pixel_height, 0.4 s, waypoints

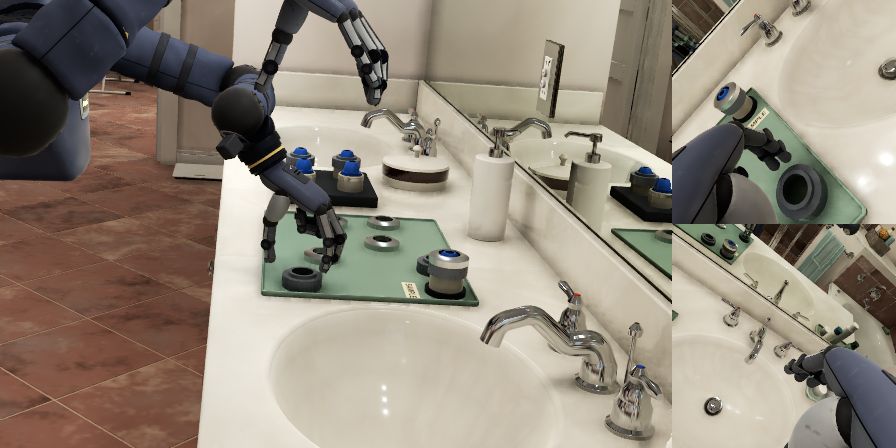R -7 162 1024, 0 100 0, 100 0 -1, 96, tips 15 -12 123, 21 106 124, 4 106 125, -13 107 122, -28 104 102. L -19 451 1296, 0 100 0, -98 0 18, 65, tips 15 -7 125, 24 -87 126, 7 -86 126, -10 -40 66, -22 -39 60. Base. Camera 497, 2 29 96, 100 -8 0

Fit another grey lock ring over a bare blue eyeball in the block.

R317085335 L300266032500500500501t500500500i500500500m500500500r500500500l500500500 B500500500
